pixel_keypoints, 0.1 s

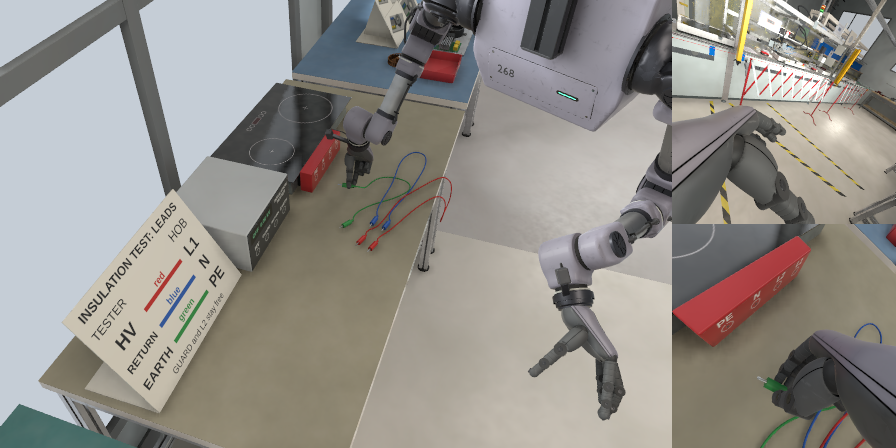R 41 -122 1729, -15 95 28, 20 -25 95, 8, tips 15 37 124, 22 59 125, 5 60 125, -12 43 55, -28 40 50. L 376 267 921, -52 85 -10, -81 -46 36, 96, tips 15 12 123, 26 -105 124, 5 -106 125, -16 -106 122, -40 -102 103. Base. Camera 1158, 0 -73 -69

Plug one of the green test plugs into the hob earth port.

R519380511510437511511436506t503525489i499487495m500487494r500499501l500500500 L766650500 B500500500
